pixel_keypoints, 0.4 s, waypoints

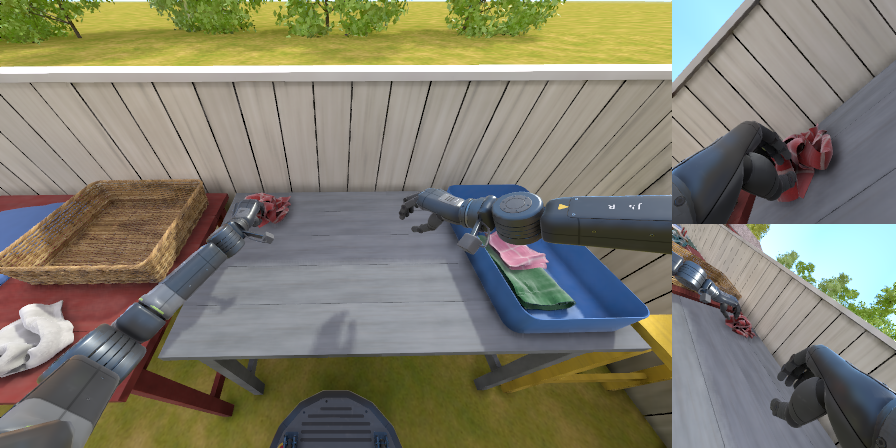R 189 -7 570, -27 40 87, -58 -79 18, 27, tips 15 26 124, 21 68 125, 4 67 125, -12 68 121, -28 70 110. L -269 -29 793, -3 14 99, -7 99 -14, 17, tips 15 -31 124, 21 -63 125, 4 -63 126, -12 -64 122, -28 -66 109. Base. Head 0 43. Camera 1384, 0 -70 -71

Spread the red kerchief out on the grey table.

R605459501578504502568486500t500500500i500501500m500500500r500499500l500500500 L417483502429494507428474500t500501501i500500500m500500500r500500500l500500500 B500500500
